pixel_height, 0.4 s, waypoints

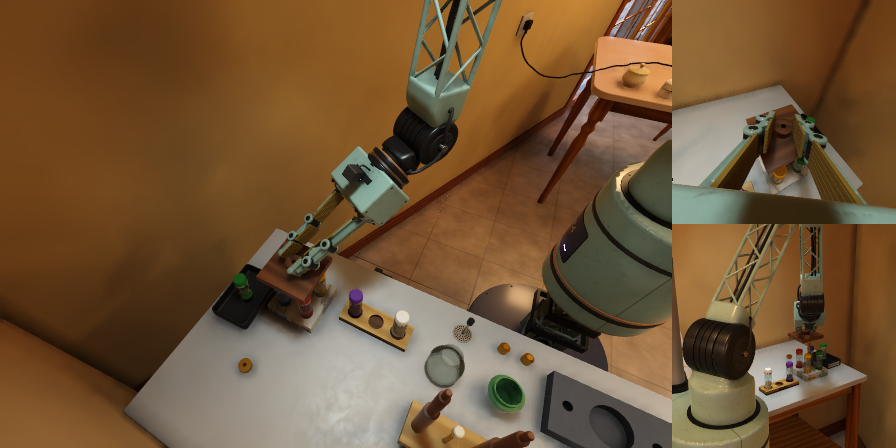R -91 548 377, -72 58 -38, -46 1 89, 35. Camera 771, -2 76 64, 100 2 0

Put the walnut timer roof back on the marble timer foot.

R297253209501502499490
